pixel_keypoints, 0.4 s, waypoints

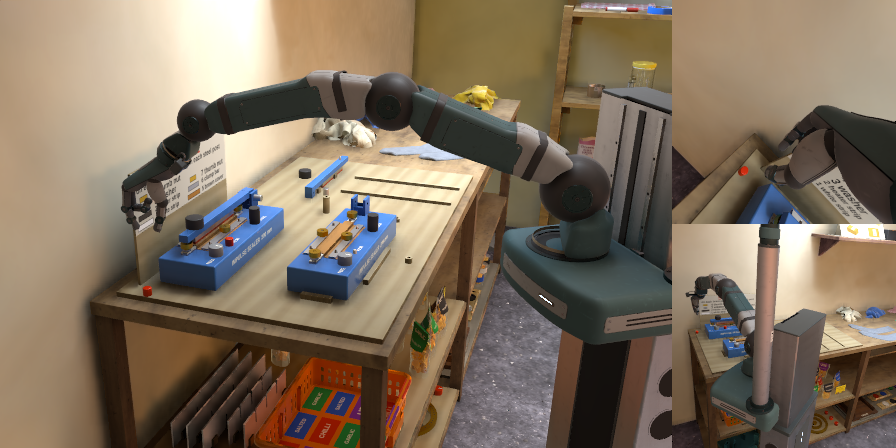R -366 0 1434, -1 93 37, -98 -8 18, 16, tips 15 25 125, 15 68 125, 6 43 75. Base. Camera 701, 1 -93 -37

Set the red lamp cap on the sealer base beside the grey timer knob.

R309488527324573526305570527t500500500i500500500m500500500 B500500500
